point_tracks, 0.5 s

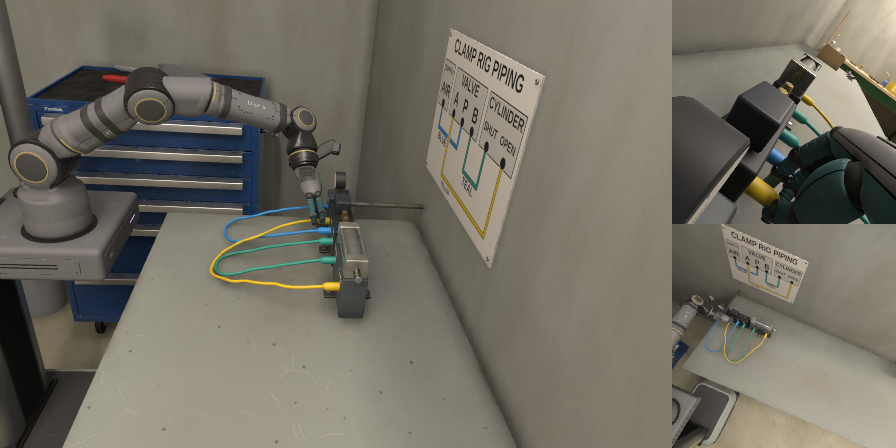R -39 -11 1082, 14 91 40, 5 40 -92, 4, tips 10 30 104, 22 49 106, 5 45 105. Base. Camera 571, 9 -87 -48
0: (308.3, 165.5, 1.034)
1: (316.9, 215.7, 1.093)
2: (317.2, 220.0, 1.071)
3: (0.010, 0.030, 0.104)
4: (0.022, 0.049, 0.106)
5: (0.005, 0.045, 0.105)
base: (0.000, 0.000, 0.000)

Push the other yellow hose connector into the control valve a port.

0: (308.2, 165.5, 1.034)
1: (316.7, 213.4, 1.106)
2: (317.2, 222.5, 1.059)
3: (0.013, 0.015, 0.104)
4: (0.021, 0.063, 0.105)
5: (0.005, 0.064, 0.105)
